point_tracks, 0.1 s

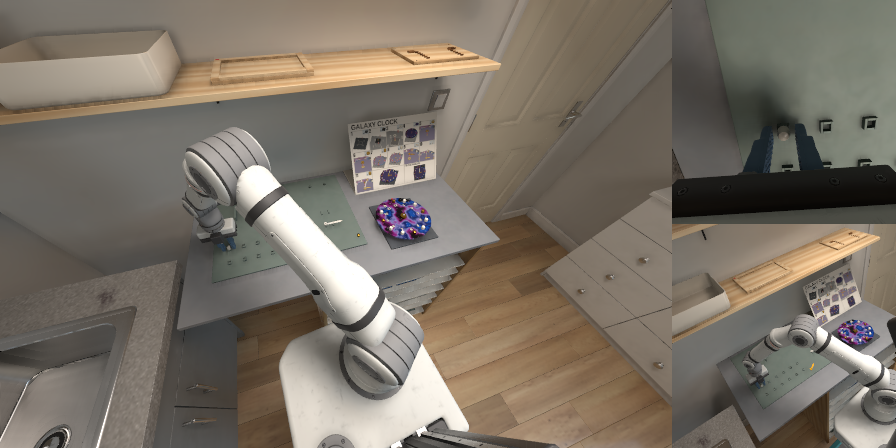R -392 83 817, 0 64 77, 96 -22 19, 24. Base. Head -21 50. Camera 705, 0 -65 -76
0: (214.0, 224.8, 0.725)
1: (221.1, 247.1, 0.813)
2: (233.8, 244.2, 0.821)
base: (0.000, 0.000, 0.000)
head: (-0.372, 0.869)

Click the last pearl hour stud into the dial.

0: (213.9, 224.6, 0.724)
1: (224.4, 246.2, 0.814)
2: (230.3, 244.9, 0.818)
